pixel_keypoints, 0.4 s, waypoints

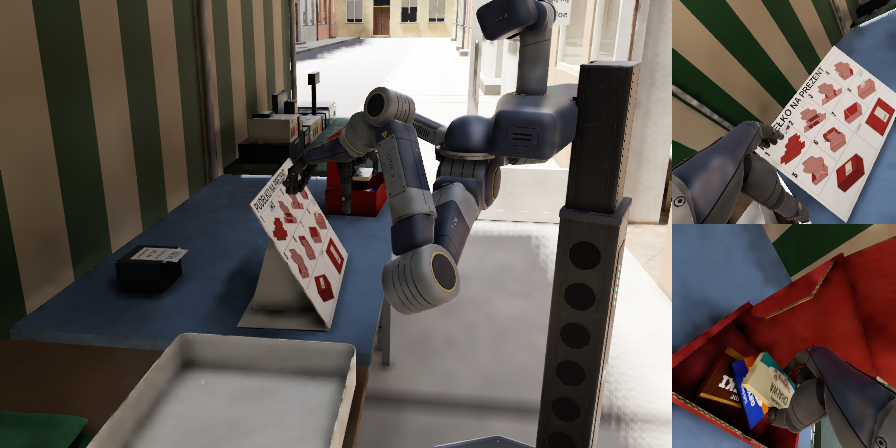R 95 -174 2065, 10 77 63, -97 -6 23, 32, tips 15 15 125, 15 80 126, 7 45 63, -10 43 56, -22 42 51. L -27 -52 1196, -17 90 41, 81 36 -46, 96, tips 15 11 123, 21 -104 125, 4 -104 126, -12 -105 122, -28 -104 102. Base. Camera 1398, -1 -95 -31

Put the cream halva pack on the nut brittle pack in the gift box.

R523377501532423502522422500t502512498i501489499m500500500r500500500l501499501 L495370499t500500500i500500500m500500500r500500500l500500500 B500500500
